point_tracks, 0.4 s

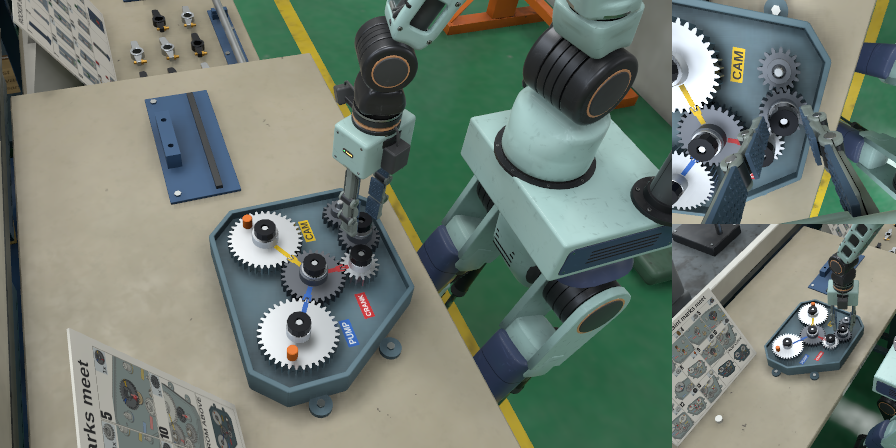R 39 -16 980, -7 65 76, 71 -50 49, 40. Base. Camera 828, 7 -65 -75
0: (370.0, 153.6, 0.889)
1: (347.2, 222.6, 0.965)
2: (375.2, 202.6, 0.995)
base: (0.000, 0.000, 0.000)

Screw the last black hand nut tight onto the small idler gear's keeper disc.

0: (370.1, 153.6, 0.889)
1: (352.5, 218.8, 0.970)
2: (370.2, 206.2, 0.989)
